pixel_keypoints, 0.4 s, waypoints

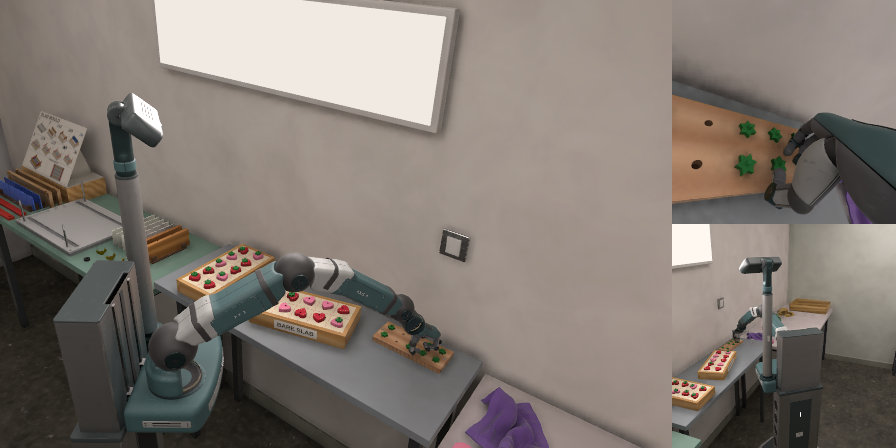R 271 402 1571, -7 88 46, 94 -9 32, 12, tips 17 28 106, 17 66 108, 6 44 74. Camera 1081, 6 -89 -46

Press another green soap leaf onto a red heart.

R590648501579695501591692502t500500500i500500500m500500499
